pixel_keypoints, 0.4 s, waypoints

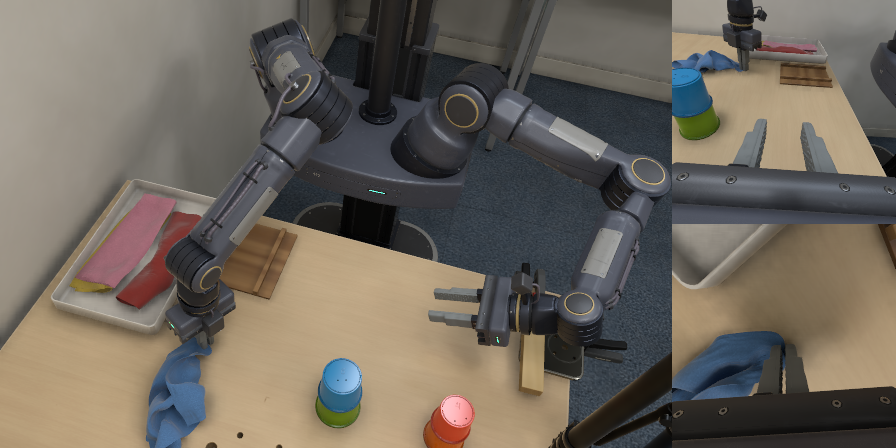R -239 211 1080, -9 67 74, 72 -47 51, 3. L 177 139 1013, -91 -3 41, 31 -71 63, 36. Base. Camera 988, 6 -64 -76

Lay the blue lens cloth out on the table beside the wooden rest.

R363615498365674500374666497 L673629500 B500499500
